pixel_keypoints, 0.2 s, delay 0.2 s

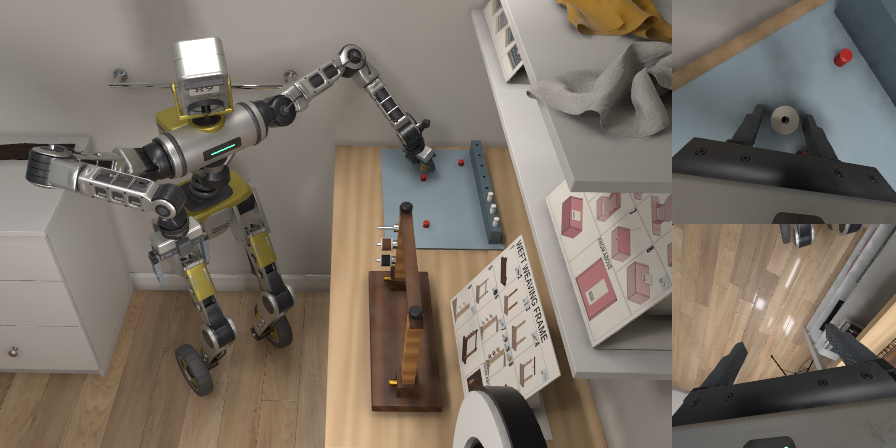R -364 103 1598, 0 73 68, 79 -42 45, 110. L 305 -205 2285, 37 40 84, 68 50 -54, 54. Base. Camera 1437, 0 -73 -68

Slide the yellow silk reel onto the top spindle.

R340508500 L578383500592413504584406495 B500500500
